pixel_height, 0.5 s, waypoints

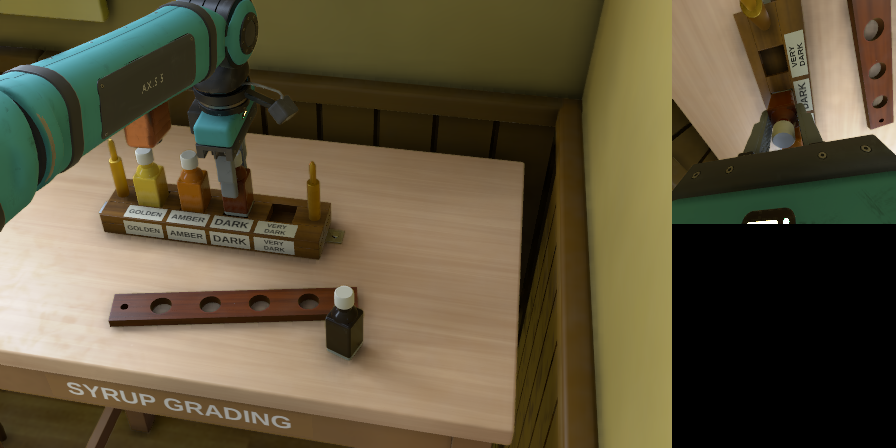R -146 675 838, 0 100 0, -20 0 -98, 33. Camera 761, -1 67 74, 100 1 0

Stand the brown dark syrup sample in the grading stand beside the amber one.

R234184075500500500490
